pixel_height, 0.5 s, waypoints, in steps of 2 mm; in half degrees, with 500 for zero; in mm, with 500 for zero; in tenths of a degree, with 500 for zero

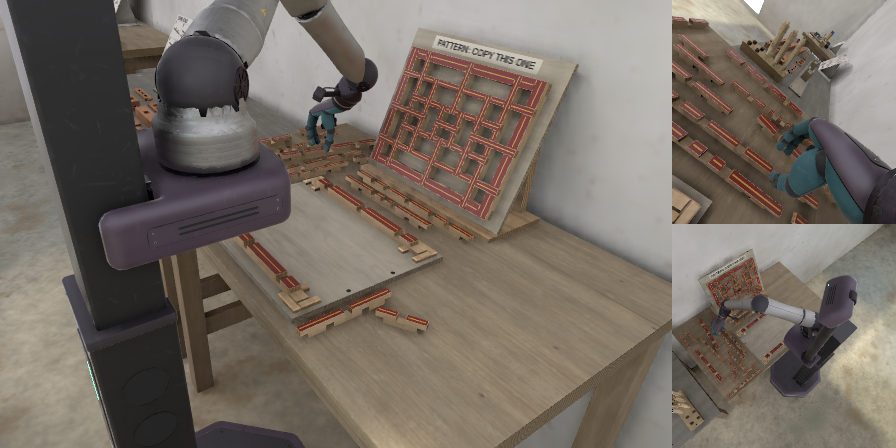R -26 489 1268, -4 100 4, -65 -5 76, 32, tips 15 23 125, 24 70 125, 6 71 125, -10 40 66, -21 39 59. Base. Camera 1377, 1 50 87, 100 -3 0

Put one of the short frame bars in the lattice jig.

R329135436499529498501t500500500i500500500m500500500r500500500l500500500 B500500500
